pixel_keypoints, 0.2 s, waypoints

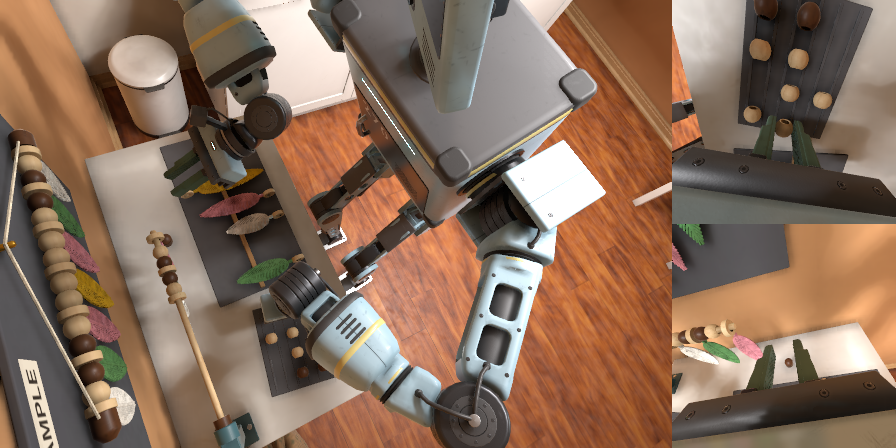R -283 -74 742, -83 50 25, -44 -86 25, 26. L -99 182 868, -18 36 91, -95 19 -26, 23. Base. Camera 919, 19 -36 -92

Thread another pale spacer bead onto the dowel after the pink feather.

R379361518341435540332403540 L453593457442617463451613458
